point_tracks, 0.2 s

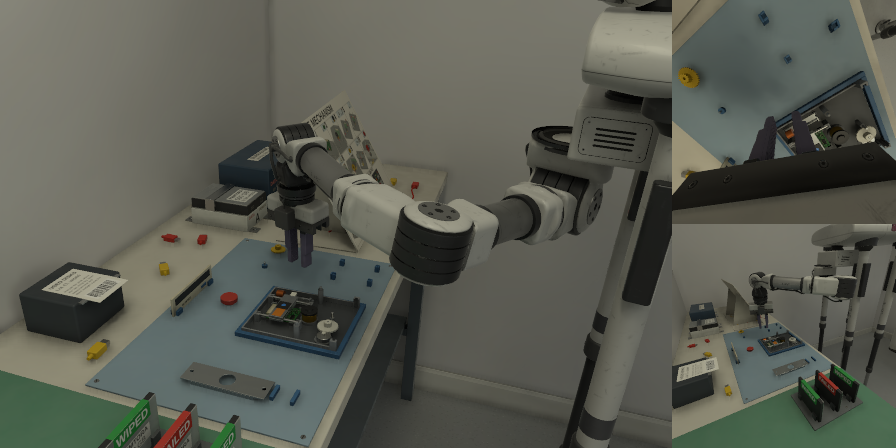R -69 63 1089, 1 90 44, 78 27 -56, 23. Base. Camera 584, 3 -91 -42
0: (296.2, 198.0, 1.035)
1: (290.2, 252.9, 1.101)
2: (307.2, 259.8, 1.077)
base: (0.000, 0.000, 0.000)

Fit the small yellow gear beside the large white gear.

0: (287.1, 188.1, 1.086)
1: (281.7, 240.9, 1.152)
2: (297.8, 247.3, 1.128)
